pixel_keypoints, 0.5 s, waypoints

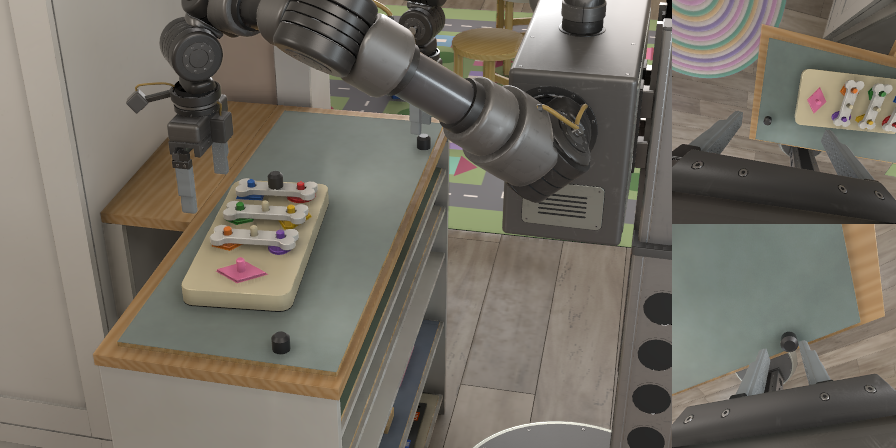R 169 -200 2220, 3 86 50, 43 -46 77, 42. L -188 -57 1619, 4 86 51, 29 -49 82, 110. Base. Camera 1024, -4 -86 -51

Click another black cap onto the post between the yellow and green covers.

R586287510580379510592360510 L360328500 B500500500
